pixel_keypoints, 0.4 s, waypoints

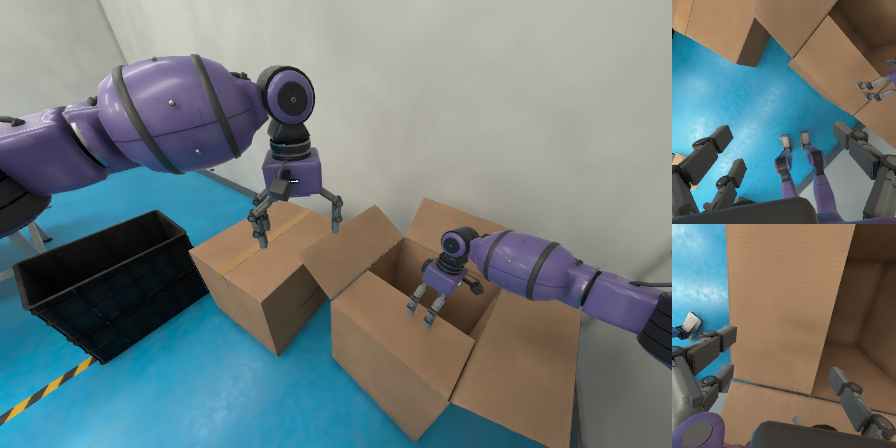R 286 257 684, -10 86 51, 75 -27 60, 128. L -72 20 461, 0 81 59, 99 -8 11, 128. Head -8 36. Camera 1157, 0 -81 -59

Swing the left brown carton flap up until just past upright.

R591582579569642570589605573 L458432500500508500428517500
